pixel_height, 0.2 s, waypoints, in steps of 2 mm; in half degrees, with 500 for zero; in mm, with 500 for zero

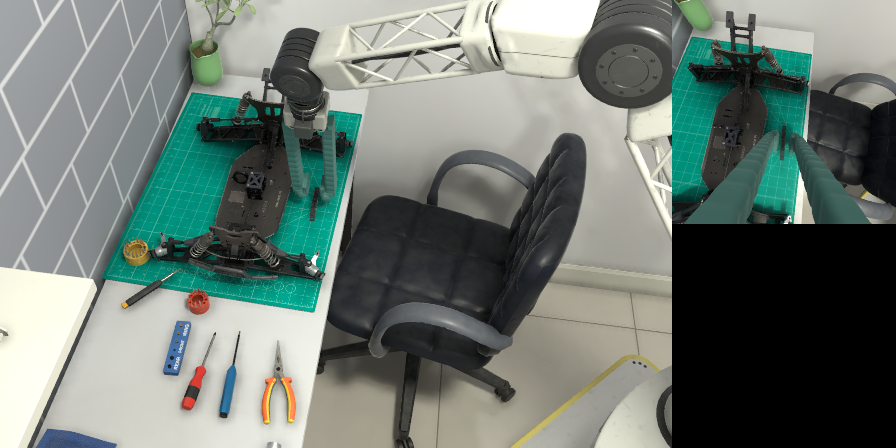R -35 1141 1073, 3 97 24, 99 0 -15, 26. Camera 1958, 1 76 65, 100 -1 0

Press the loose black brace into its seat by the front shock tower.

R314191398500500500500
